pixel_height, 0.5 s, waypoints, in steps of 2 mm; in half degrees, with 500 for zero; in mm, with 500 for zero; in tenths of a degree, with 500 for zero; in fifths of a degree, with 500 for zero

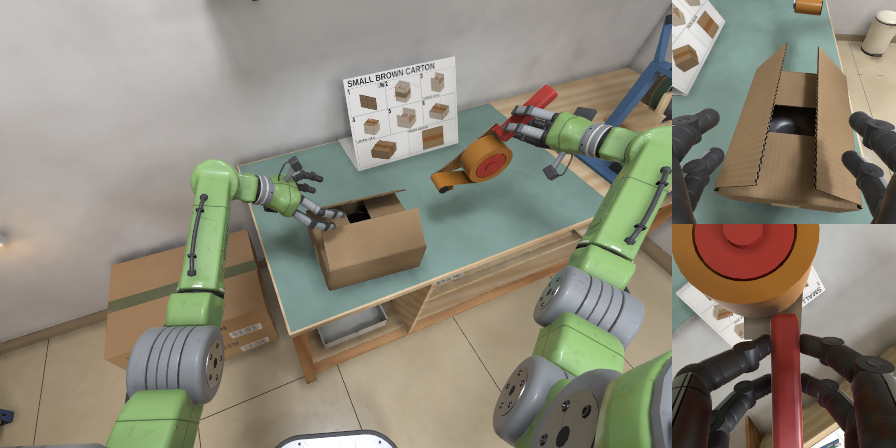R 401 435 621, -48 34 81, -79 -58 -22, 15, tips 19 -14 146, 18 17 146, -18 17 145, -18 -14 145. L -28 565 507, 75 57 33, 40 0 -92, 103, tips 19 60 146, 18 -60 146, -18 -60 147, -18 59 147. Base. Head -4 52. Camera 1516, 0 79 61, 100 0 0

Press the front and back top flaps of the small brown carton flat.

R503156493494498516485t500533480i500455468m500455469r500543470 L340216446499498500469t500493500i500512500m500512500r500489500 B500500500
